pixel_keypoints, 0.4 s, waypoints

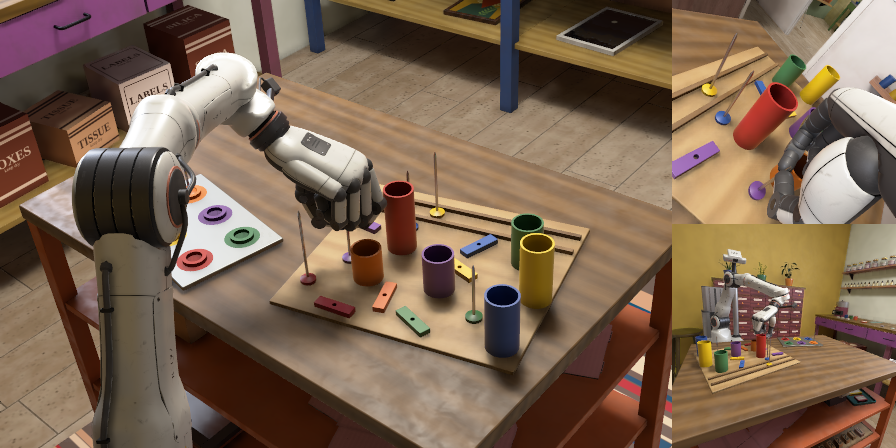R 18 11 1439, 17 82 54, 94 3 -34, 0, tips 24 56 154, 26 76 156, 9 61 94, -14 58 84, -30 58 76. Base. Camera 902, -10 -81 -57

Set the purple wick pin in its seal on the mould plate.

R487381494495482494507482495t501508496i501493497m500501496r500501497l500501497 B500500500
